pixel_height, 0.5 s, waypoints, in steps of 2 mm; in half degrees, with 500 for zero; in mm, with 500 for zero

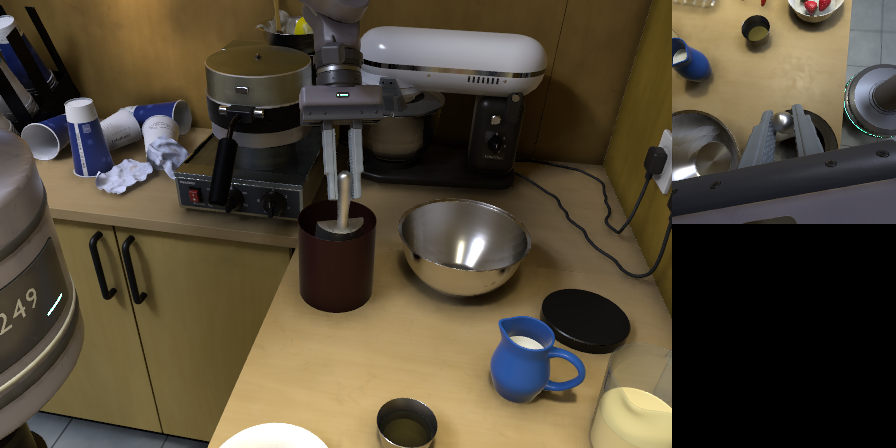R 17 390 691, 6 85 -52, -99 -2 -14, 21. Camera 1392, 1 54 84, 100 -1 0

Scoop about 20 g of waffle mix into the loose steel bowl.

R355198497526473517491
